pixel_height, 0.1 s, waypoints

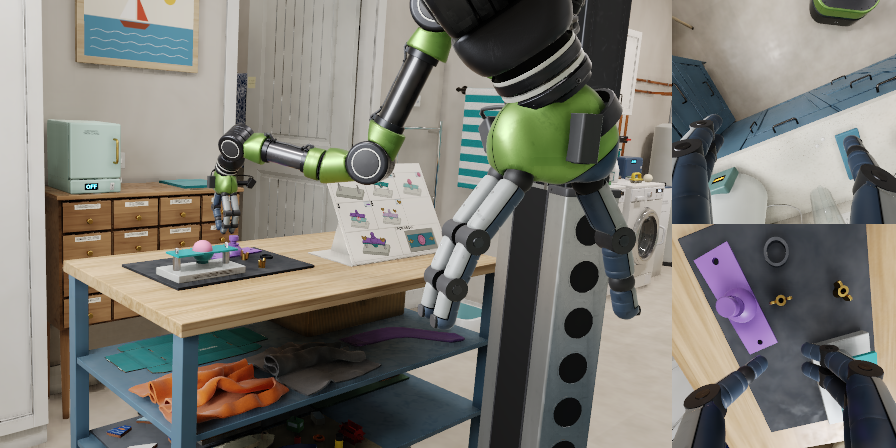R -278 317 1716, 0 100 0, 55 0 -84, 36, tips 0 -26 146, 12 27 146, -12 26 147. L 149 125 455, 0 100 0, 97 0 24, 126, tips 0 75 145, 12 -74 147, -12 -74 147. Base. Camera 420, 1 17 99, 100 -6 0

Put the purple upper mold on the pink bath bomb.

R229223097500497500501t500499500i500500500m500499500 L535300295500500500500 B500500500
